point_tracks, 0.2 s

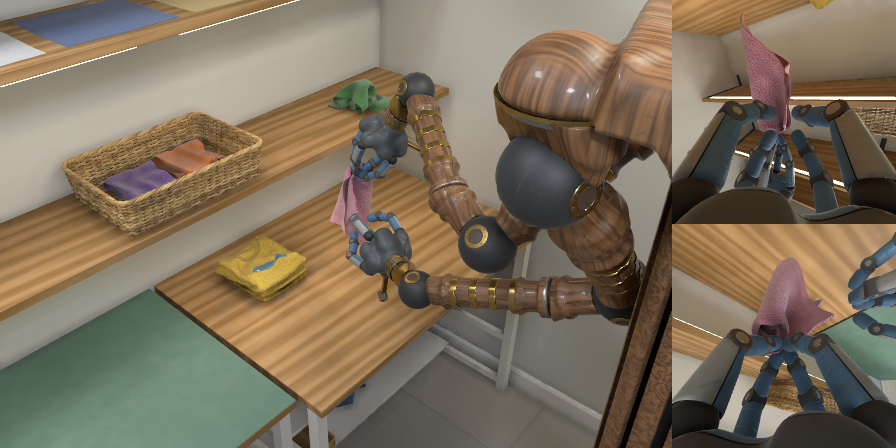R 60 -138 1639, -42 56 72, -77 21 -61, 3, tips 0 -17 177, 11 -2 177, 1 5 179, -10 2 177. L 69 10 1605, -37 -46 81, -72 69 7, 38, tips 0 29 179, 28 0 179, 0 -29 179, -29 0 179. Base. Camera 1196, -3 -83 -55
0: (381.1, 137.5, 1.553)
1: (362.3, 167.8, 1.646)
2: (355.5, 169.2, 1.632)
3: (0.000, -0.017, 0.177)
4: (0.011, -0.002, 0.177)
5: (0.001, 0.005, 0.179)
6: (-0.010, 0.002, 0.177)
10: (383.7, 251.0, 1.507)
11: (354.5, 235.1, 1.607)
12: (371.4, 218.9, 1.603)
13: (0.000, 0.029, 0.179)
14: (0.028, 0.000, 0.179)
15: (0.000, -0.029, 0.179)
16: (-0.029, 0.000, 0.179)
base: (0.000, 0.000, 0.000)

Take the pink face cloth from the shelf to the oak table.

0: (379.8, 137.3, 1.561)
1: (360.7, 167.3, 1.654)
2: (354.6, 168.6, 1.642)
3: (0.000, 0.009, 0.159)
4: (-0.028, 0.000, 0.145)
5: (0.000, -0.036, 0.140)
6: (0.030, 0.000, 0.143)
10: (383.1, 246.9, 1.512)
11: (353.7, 231.1, 1.611)
12: (371.0, 215.3, 1.608)
14: (0.029, 0.000, 0.179)
